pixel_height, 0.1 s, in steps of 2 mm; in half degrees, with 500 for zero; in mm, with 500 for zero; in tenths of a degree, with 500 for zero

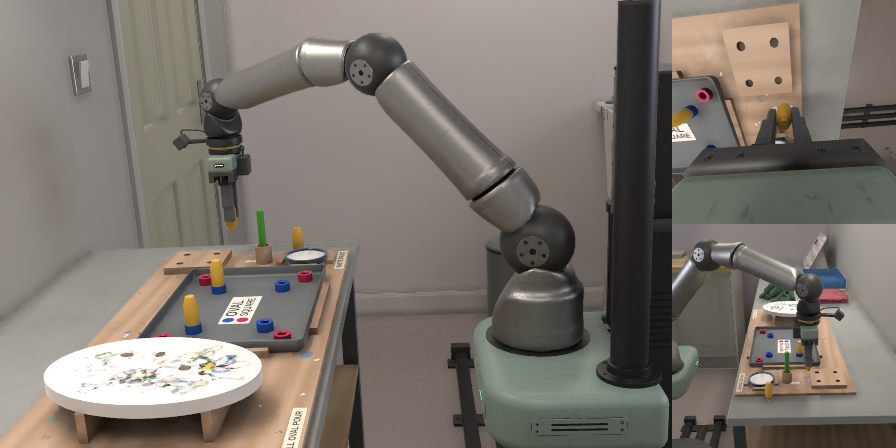R -231 392 1561, -1 100 0, 9 0 100, 20. Base. Camera 1317, -2 26 96, 100 7 0

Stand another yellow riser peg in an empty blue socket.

R239216464500500500480
